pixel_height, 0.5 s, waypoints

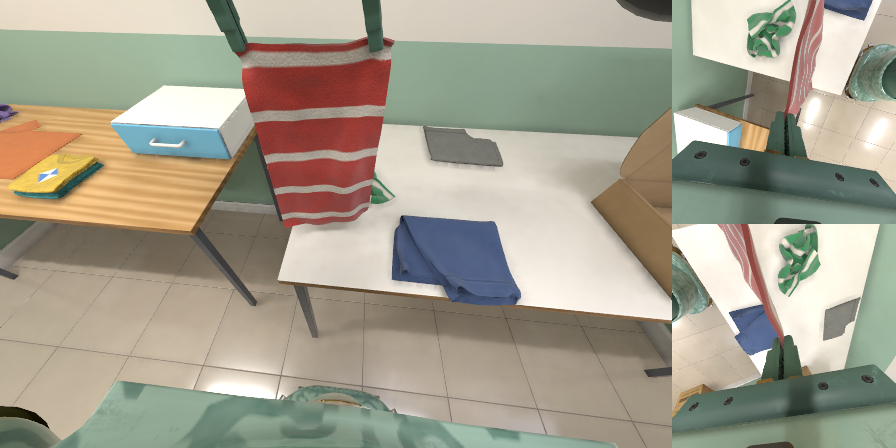R 59 88 421, 28 93 23, 9 -27 96, 3. L -152 93 436, 12 96 24, -9 25 -97, 3. Base. Head 6 51. Camera 557, 0 78 62, 100 0 0

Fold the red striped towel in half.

R375037469499500500498 L236039463500500500497 B500500500
